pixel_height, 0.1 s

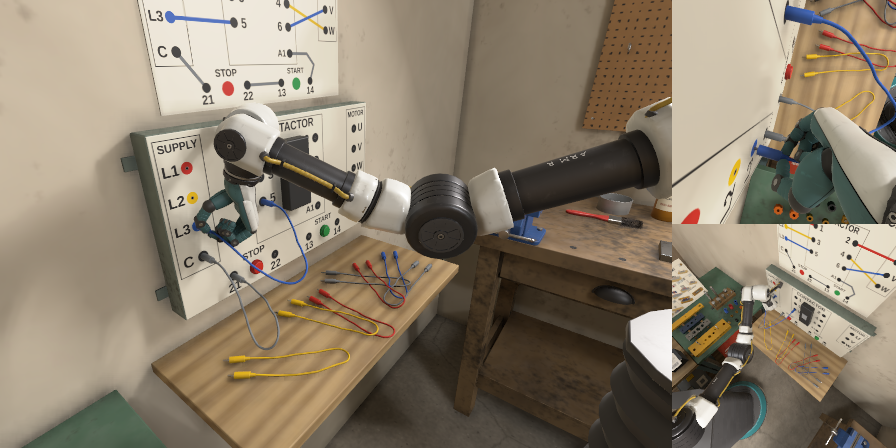R -240 283 587, -77 59 -23, 45 77 46, 0, tips 18 36 106, 19 55 108, 6 43 73, -10 40 65, -21 39 59. Base. Camera 549, -1 41 91, 100 2 0

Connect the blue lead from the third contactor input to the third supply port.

R203236265t501508495i501491495m500500497r500500497l501501497 B500500500
